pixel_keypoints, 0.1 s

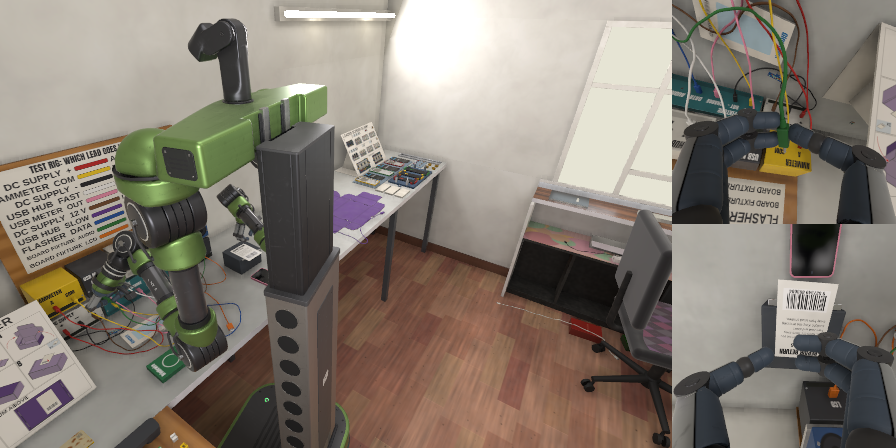R -373 59 1529, -2 87 50, -43 45 -78, 19, tips 0 -19 130, 12 18 130, -12 18 130. L -688 235 1089, -44 64 63, -39 50 -77, 6, tips 0 12 127, 12 -11 129, -12 -11 130. Base. Camera 1757, 2 -86 -50

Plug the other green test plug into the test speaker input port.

R409482500416515503408524497t500500500i500500500m500500500 L281569531279605533283600526t500496498i500503499m500503499 B500500500
